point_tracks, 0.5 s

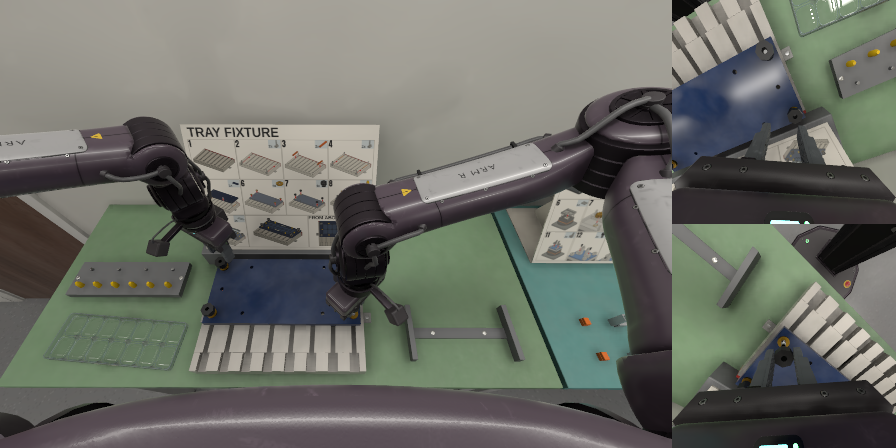R 37 168 572, 0 59 81, -71 57 -41, 26. L -257 62 617, 0 59 81, -87 -40 30, 38. Base. Head 0 54. Camera 673, 0 -58 -81
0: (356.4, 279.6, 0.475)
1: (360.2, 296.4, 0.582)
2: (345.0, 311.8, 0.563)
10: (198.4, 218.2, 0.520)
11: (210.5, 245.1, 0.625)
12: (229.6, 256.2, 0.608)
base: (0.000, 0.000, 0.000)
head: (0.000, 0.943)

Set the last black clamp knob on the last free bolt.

0: (356.7, 284.8, 0.491)
1: (356.5, 304.1, 0.592)
2: (349.8, 311.1, 0.583)
10: (198.5, 218.2, 0.520)
11: (210.5, 245.0, 0.625)
12: (229.7, 256.2, 0.608)
